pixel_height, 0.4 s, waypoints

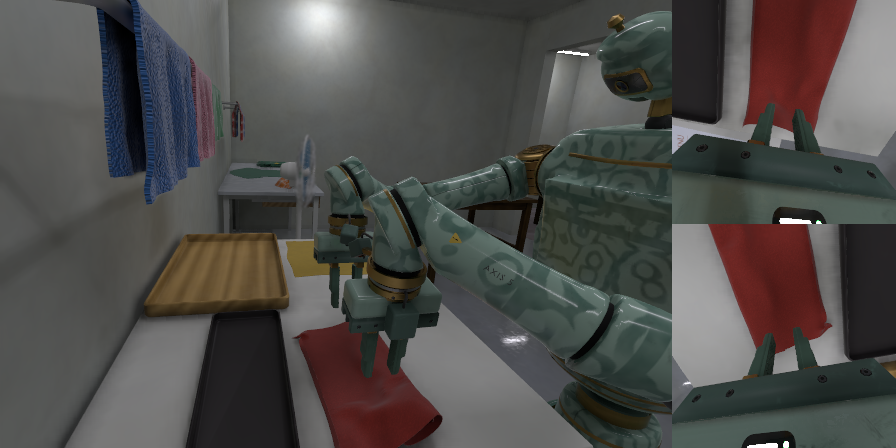R 33 297 582, 3 99 -13, -97 0 -22, 26. L 76 299 407, -3 99 12, 97 0 23, 26. Base. Camera 386, 1 26 97, 100 -6 0

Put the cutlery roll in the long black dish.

R346300087500500500540 L381364085500500499540 B500500500
